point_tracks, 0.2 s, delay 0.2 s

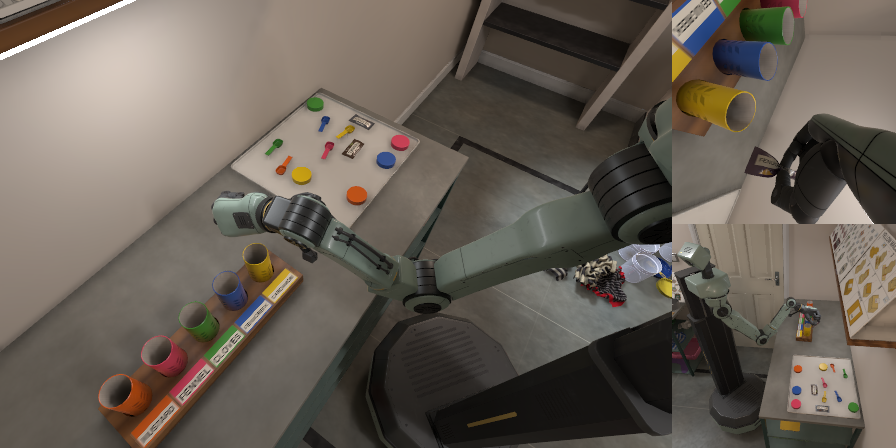R -204 -45 786, -18 -41 90, -96 28 -6, 0, tips 23 41 129, 25 62 130, 8 54 76, -13 52 67. Base. Camera 822, 4 -56 -83
0: (239.0, 225.0, 0.678)
1: (246.9, 201.4, 0.786)
2: (238.1, 203.9, 0.785)
3: (0.023, 0.041, 0.129)
4: (0.025, 0.062, 0.130)
5: (0.008, 0.054, 0.076)
6: (-0.013, 0.052, 0.067)
base: (0.000, 0.000, 0.000)

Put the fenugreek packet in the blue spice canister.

0: (232.5, 275.8, 0.620)
1: (221.2, 233.8, 0.706)
2: (212.1, 239.0, 0.702)
3: (0.023, 0.048, 0.126)
4: (0.026, 0.056, 0.127)
